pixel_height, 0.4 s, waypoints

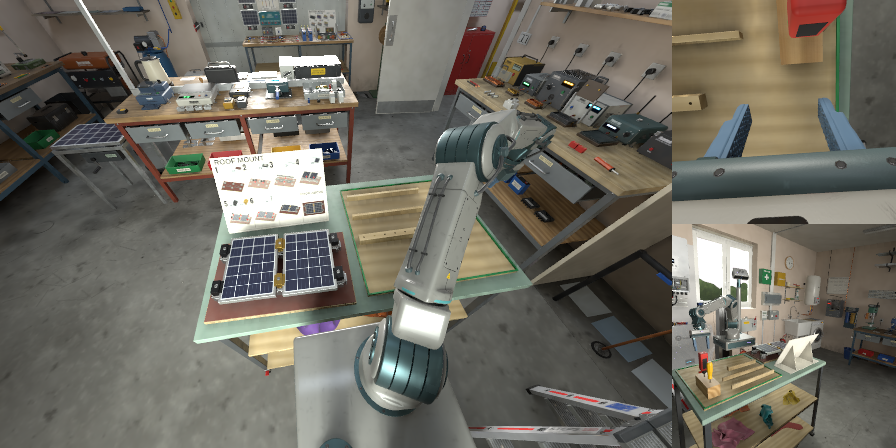R 511 509 618, -4 97 22, 98 0 18, 64. Base. Camera 737, 0 76 65, 100 0 0

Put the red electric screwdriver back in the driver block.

R482186241499500500500 B500500500
